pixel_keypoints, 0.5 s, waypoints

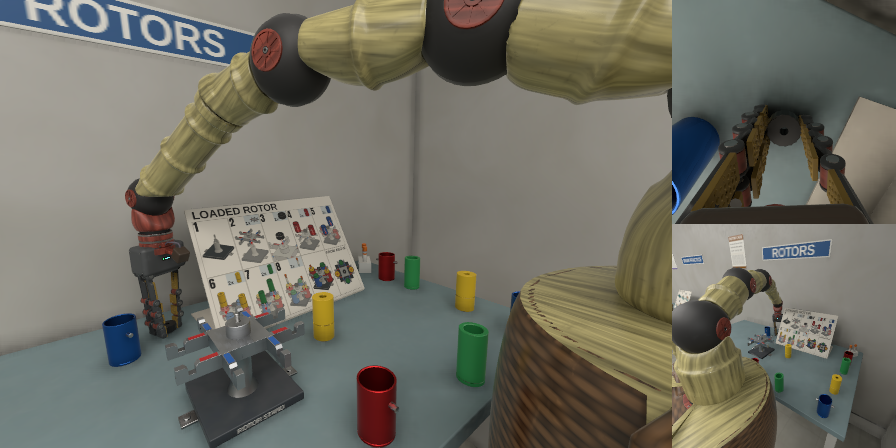R -372 217 668, 2 98 18, 46 -17 87, 31. Base. Camera 349, -2 -98 -18

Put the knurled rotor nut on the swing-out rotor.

R319510429317602431334589432 B500500500
